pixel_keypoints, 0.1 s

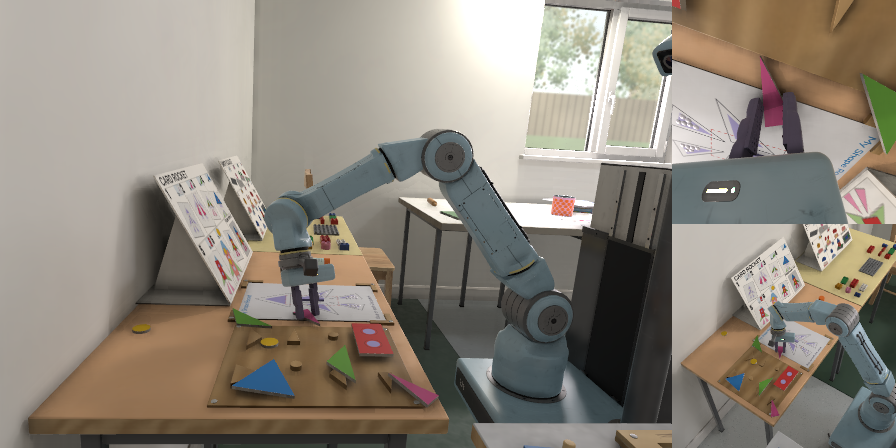R -67 173 853, 14 99 -9, -82 6 -56, 24. Base. Camera 349, 6 -98 -19

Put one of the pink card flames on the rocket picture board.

R458538500474626498457631502 B500500500
